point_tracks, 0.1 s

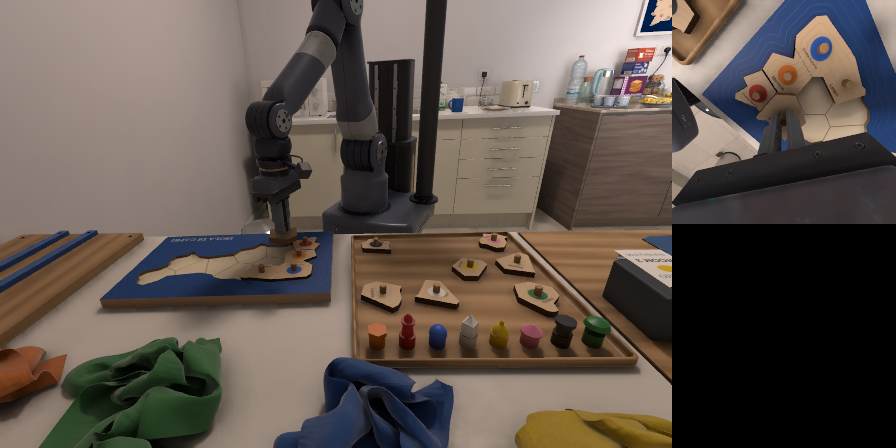R -116 6 722, 5 92 40, -41 38 -83, 10. Base. Camera 1170, -4 -91 -40
0: (274.8, 172.1, 0.674)
1: (285.3, 223.2, 0.734)
2: (277.8, 228.6, 0.709)
base: (0.000, 0.000, 0.000)

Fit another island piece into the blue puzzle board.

0: (269.8, 178.0, 0.682)
1: (279.0, 228.8, 0.739)
2: (274.4, 232.5, 0.722)
